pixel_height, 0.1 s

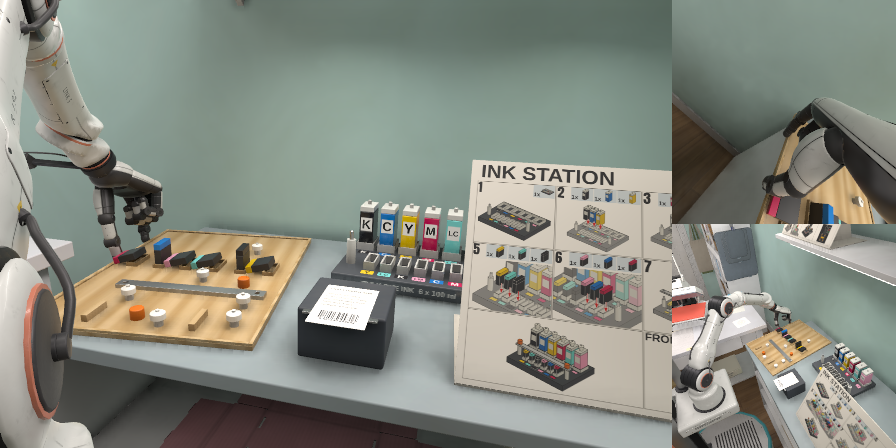R -444 323 920, 11 99 -2, 11 0 99, 58, tips 24 12 177, 22 121 179, 9 62 93, -14 59 83, -31 58 75. Base. Camera 347, 1 28 96, 100 -2 0

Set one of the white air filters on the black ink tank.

R138241023500502500504t498497500i499503500m500500505r500500504l501499504 B500500500
